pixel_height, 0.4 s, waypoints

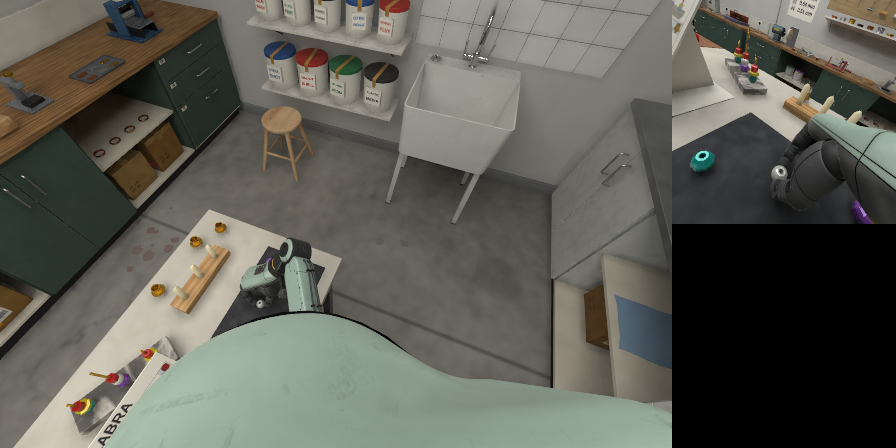R -243 927 331, -4 97 -26, -99 0 15, 10, tips 19 35 149, 21 76 150, 8 52 82, -13 50 73. Base. Camera 953, 0 83 56, 100 0 0

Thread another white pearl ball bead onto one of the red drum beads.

R248298060500500500490t500506499i501494499m500501499r500500499 B500500500
